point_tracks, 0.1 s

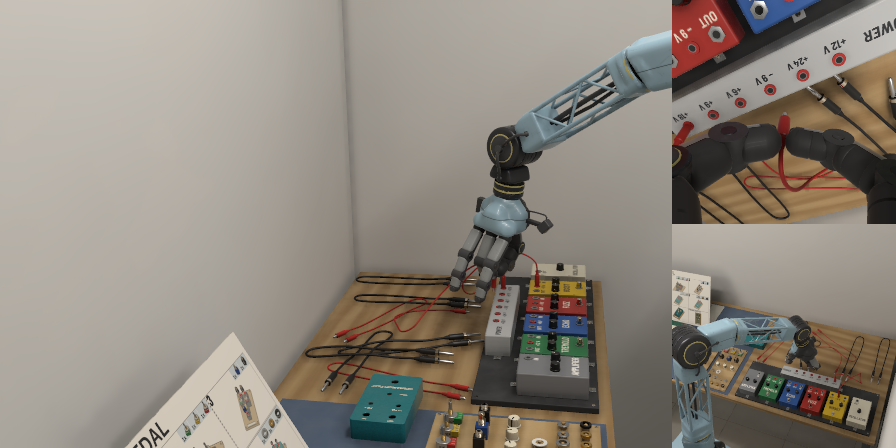R 327 105 1752, -7 93 37, -69 22 -68, 2, tips 0 -14 159, 30 95 176, 0 11 161, -30 95 176. Base. Camera 722, -5 -96 -27
0: (502.8, 219.9, 1.707)
1: (497.5, 272.7, 1.759)
2: (491.5, 275.5, 1.744)
3: (0.000, -0.014, 0.159)
4: (0.030, 0.095, 0.176)
5: (0.000, 0.011, 0.161)
6: (-0.030, 0.095, 0.176)
base: (0.000, 0.000, 0.000)

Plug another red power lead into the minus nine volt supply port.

0: (502.8, 219.9, 1.707)
1: (497.3, 272.8, 1.758)
2: (491.7, 275.4, 1.745)
3: (0.000, 0.001, 0.148)
5: (0.000, -0.014, 0.143)
6: (-0.030, 0.096, 0.176)
